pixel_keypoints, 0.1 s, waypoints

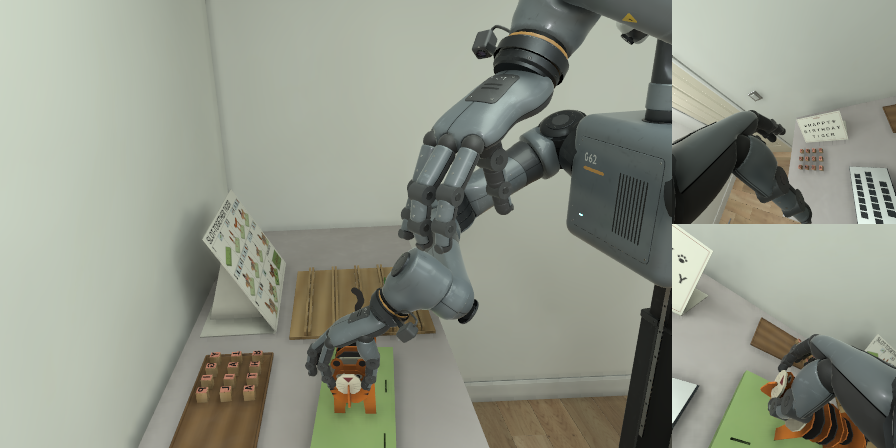R 23 257 868, 3 93 38, -97 -7 24, 59, tips 17 21 124, 26 76 124, 6 115 123, -19 114 119. L 122 -8 505, 5 94 34, 83 -23 51, 96, tips 17 13 122, 29 -106 123, 6 -107 125, -18 -107 121. Base. Camera 701, -4 -94 -34

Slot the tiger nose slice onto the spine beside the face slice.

R512632513535733503492724502t501502500i500499500m500500500r500500500 L629295502664467500579505502 B500500500
